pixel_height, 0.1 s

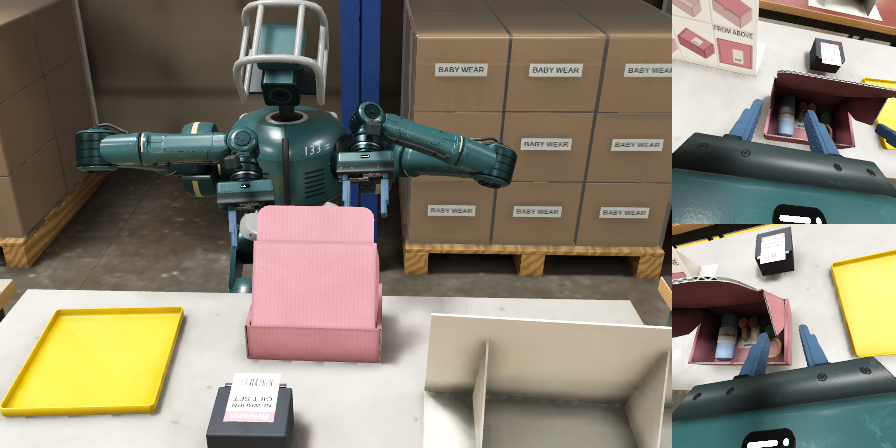R -176 651 1210, 8 66 -74, -99 1 -10, 42. L 50 593 1222, -4 60 -80, -99 6 9, 59. Base. Camera 827, -1 45 89, 100 1 0

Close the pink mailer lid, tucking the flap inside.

R240247162504482501503 L356196258498509492510 B500500500
